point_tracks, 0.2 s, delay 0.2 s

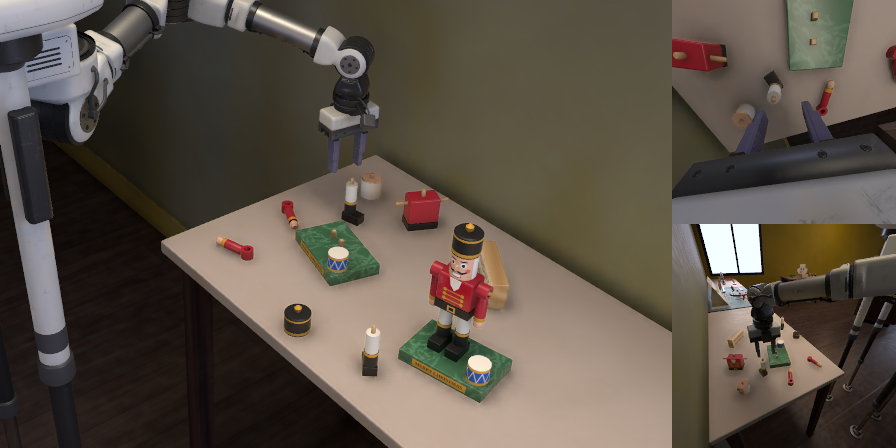R 18 -123 1865, -7 83 56, -82 27 -51, 48. Base. Camera 1080, 6 -83 -56
0: (349.1, 106.6, 1.798)
1: (358.2, 156.8, 1.883)
2: (330.2, 165.1, 1.848)
base: (0.000, 0.000, 0.000)

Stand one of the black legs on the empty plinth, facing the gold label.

0: (354.8, 110.6, 1.803)
1: (363.5, 160.1, 1.888)
2: (336.9, 169.5, 1.851)
